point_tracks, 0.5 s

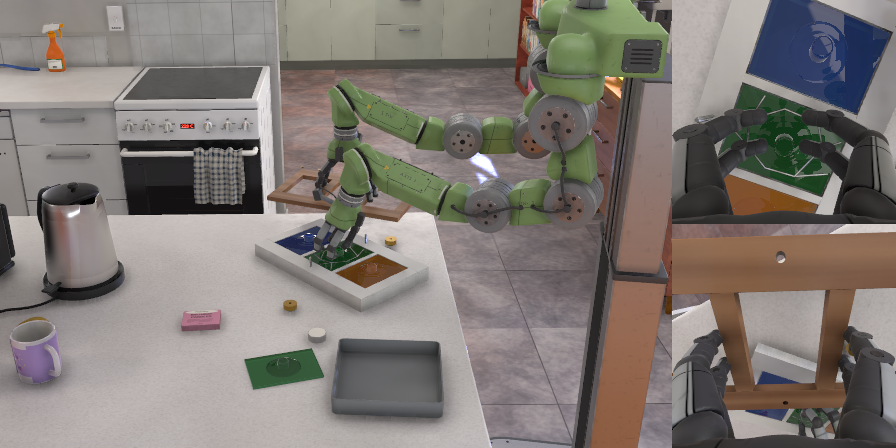R 27 -86 2137, 2 91 42, 92 16 -37, 126, tips 18 -74 146, 18 73 146, -18 73 146, -18 -73 146. L -11 64 1963, -28 79 54, 48 -37 80, 33, tips 19 25 130, 18 -25 130, -18 -25 130, -18 25 131. Base. Camera 918, -1 -91 -42
0: (344.9, 147.0, 2.086)
1: (320.1, 186.4, 2.164)
2: (371.4, 194.2, 2.110)
3: (0.018, -0.074, 0.146)
4: (0.018, 0.073, 0.146)
5: (-0.018, 0.073, 0.146)
6: (-0.018, -0.073, 0.146)
10: (344.7, 209.6, 1.899)
11: (335.8, 245.3, 1.985)
12: (325.1, 254.1, 1.942)
13: (0.019, 0.025, 0.130)
14: (0.018, -0.025, 0.130)
15: (-0.018, -0.025, 0.130)
16: (-0.018, 0.025, 0.131)
base: (0.000, 0.000, 0.000)

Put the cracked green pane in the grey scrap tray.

0: (344.9, 146.7, 2.086)
1: (321.9, 186.4, 2.162)
2: (369.5, 193.6, 2.112)
3: (0.018, -0.055, 0.150)
4: (0.018, 0.036, 0.152)
5: (-0.018, 0.035, 0.152)
6: (-0.018, -0.030, 0.151)
10: (344.8, 210.3, 1.899)
11: (333.4, 247.9, 1.975)
12: (327.8, 252.6, 1.953)
13: (0.019, 0.012, 0.130)
14: (0.018, -0.011, 0.131)
15: (-0.018, -0.012, 0.131)
16: (-0.018, 0.012, 0.131)
